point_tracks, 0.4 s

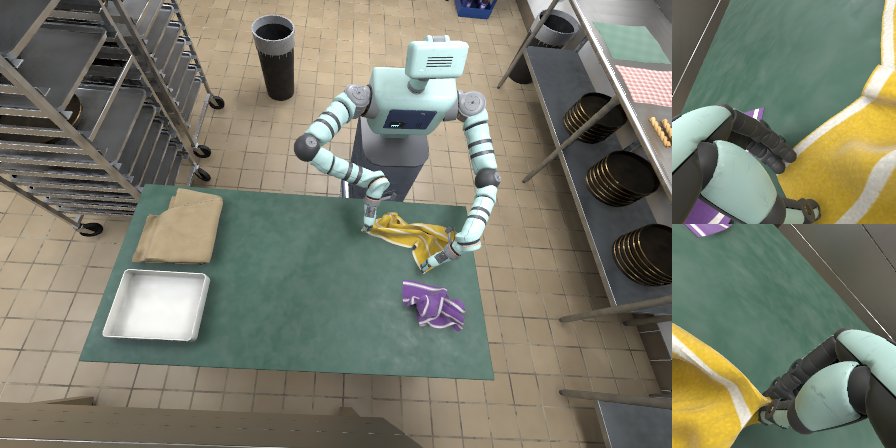R 127 18 1218, -8 49 87, -24 83 -50, 0, tips 12 32 105, 18 43 106, 4 42 106. L 370 167 1204, -6 43 90, 86 -43 26, 34, tips 13 -16 104, 18 -63 105, 3 -63 106. Base. Camera 1147, 7 -43 -90
0: (371.8, 212.0, 1.114)
1: (366.7, 225.3, 1.223)
2: (365.7, 229.5, 1.213)
3: (0.012, 0.032, 0.105)
4: (0.018, 0.043, 0.106)
5: (0.004, 0.042, 0.106)
10: (438.1, 254.4, 1.096)
11: (432.3, 261.3, 1.212)
12: (421.7, 267.6, 1.197)
13: (0.013, -0.016, 0.104)
14: (0.018, -0.063, 0.105)
15: (0.003, -0.063, 0.106)
base: (0.000, 0.000, 0.000)

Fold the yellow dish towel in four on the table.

0: (371.9, 212.0, 1.114)
1: (366.7, 225.4, 1.223)
2: (365.7, 229.5, 1.213)
3: (0.015, 0.056, 0.096)
4: (0.016, 0.027, 0.098)
5: (0.004, 0.034, 0.102)
10: (437.9, 254.6, 1.100)
11: (432.1, 261.5, 1.215)
12: (421.6, 267.7, 1.200)
13: (0.013, -0.016, 0.105)
14: (0.018, -0.063, 0.106)
15: (0.004, -0.063, 0.105)
